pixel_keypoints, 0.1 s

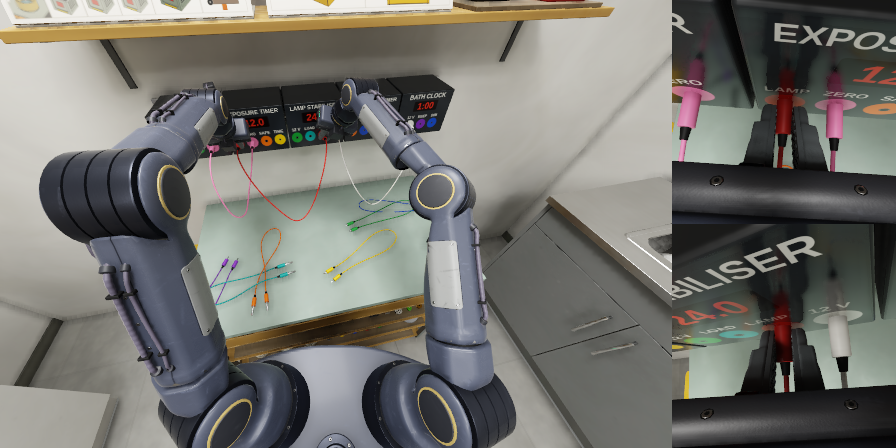R -37 -285 727, -42 8 91, 91 9 41, 12. L -301 -242 682, -14 -1 99, 98 -16 14, 12. Base. Head 0 50. Camera 740, 0 -65 -76

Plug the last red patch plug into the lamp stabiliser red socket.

R504339503485365506490368499 L387356505404377503397379505 B500500500
